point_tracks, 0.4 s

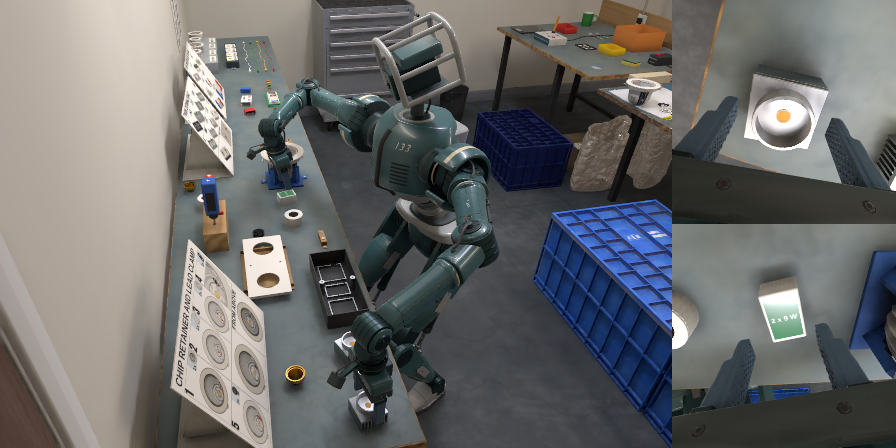R -176 -147 1760, 17 77 62, -40 -52 76, 56. L 68 373 1074, 1 82 57, -40 -53 75, 80. Base. Camera 971, 0 -82 -57
0: (275.7, 150.8, 1.686)
1: (287.5, 185.6, 1.732)
2: (280.5, 175.6, 1.789)
10: (369.0, 362.3, 1.005)
11: (357.0, 382.0, 1.112)
12: (378.1, 419.3, 1.037)
base: (0.000, 0.000, 0.000)

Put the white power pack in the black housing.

0: (275.8, 150.7, 1.686)
1: (287.5, 185.6, 1.732)
2: (280.5, 175.6, 1.789)
10: (369.3, 367.4, 1.014)
11: (357.2, 386.5, 1.120)
12: (378.2, 423.8, 1.045)
